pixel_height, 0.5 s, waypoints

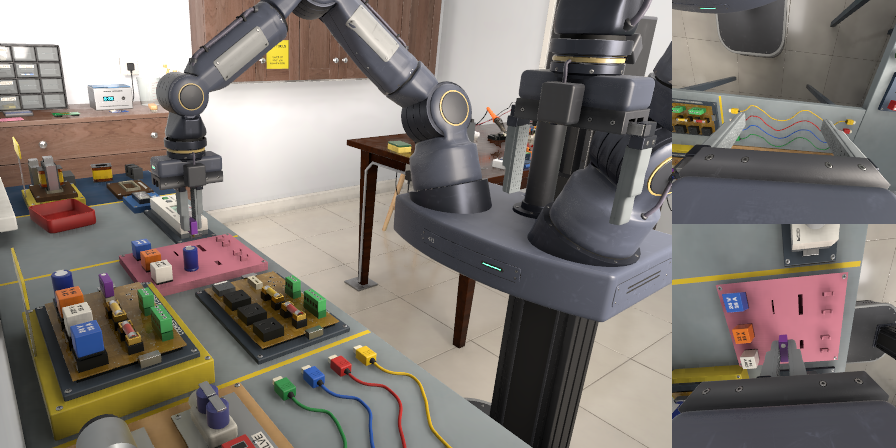R -249 325 865, 0 100 0, 81 1 58, 11. L 238 149 509, 0 100 0, 60 0 -80, 110. Base. Camera 414, 1 35 94, 100 -3 0

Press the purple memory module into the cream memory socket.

R237239088501500500489 L561194265500500500500 B500500500
